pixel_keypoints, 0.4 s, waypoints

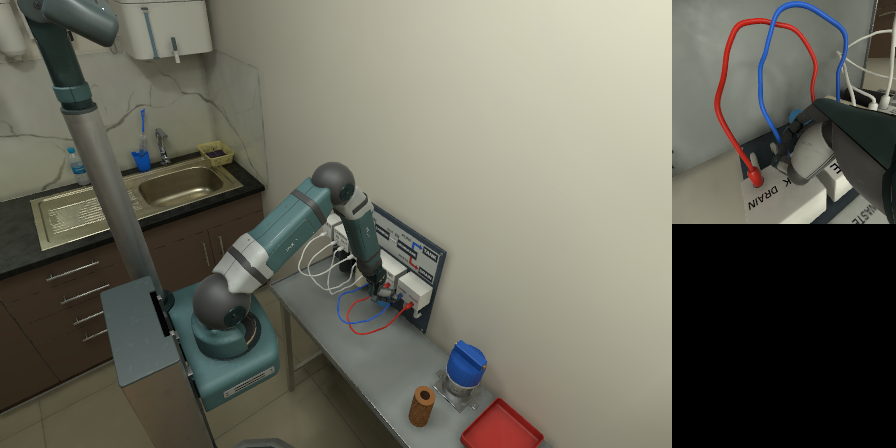R 197 260 1268, 78 52 34, -51 21 83, 0, tips 18 38 106, 19 53 108, 6 43 66. Base. Camera 1933, 3 -81 -59

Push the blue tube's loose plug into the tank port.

R534586506563609506559610506t504525482i506476481m500501497
